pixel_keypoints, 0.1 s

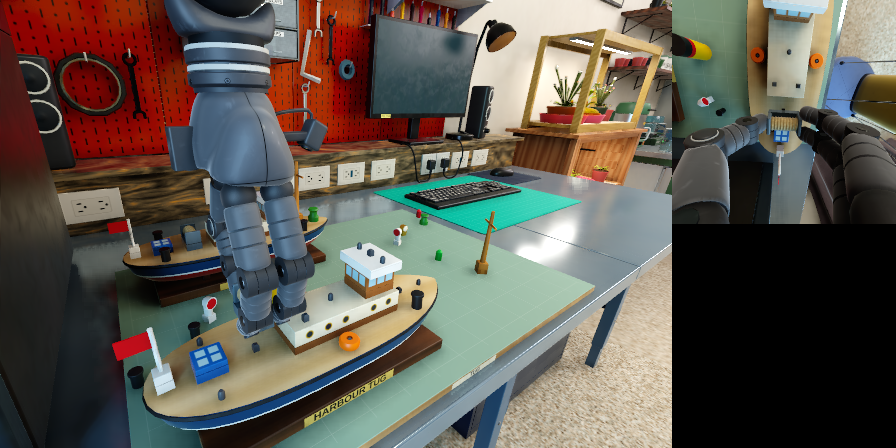R -79 65 309, 0 94 34, 58 28 -77, 39, tips 0 -31 176, 15 29 178, -15 30 178. Camera 1174, 3 -93 -36

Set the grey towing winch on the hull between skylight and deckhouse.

R404440519408607498424639537t500509498i500492498m500492498
